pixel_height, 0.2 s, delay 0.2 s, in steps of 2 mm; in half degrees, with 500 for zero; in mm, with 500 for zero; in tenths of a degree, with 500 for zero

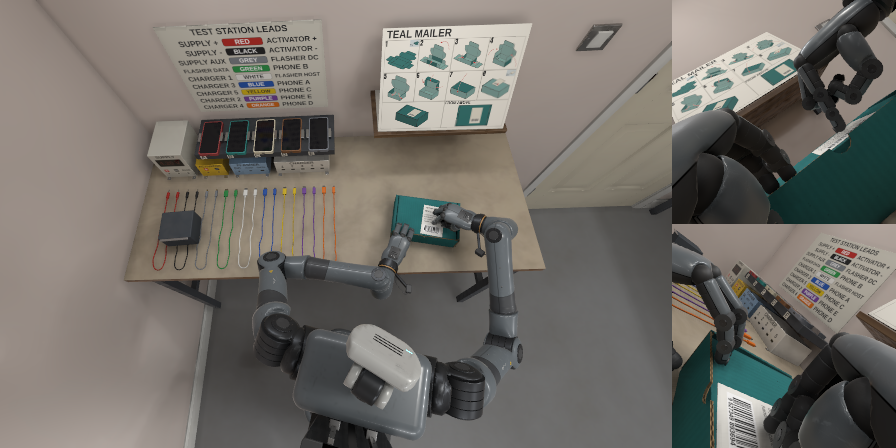R 318 1032 466, -39 88 27, -74 -47 48, 0, tips 23 43 81, 23 47 124, 6 44 75, -13 40 67. L 210 1059 420, 30 66 69, -28 75 -60, 37, tips 16 -20 124, 26 -73 125, 6 -74 125, -15 -73 121. Base. Camera 1940, -3 91 41, 100 3 0

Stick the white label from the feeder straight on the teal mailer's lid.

R435219451500500500500t500500499i500500500m500500500r500500501 L404236439499500500497t500500499i500502499m500504499r499500500
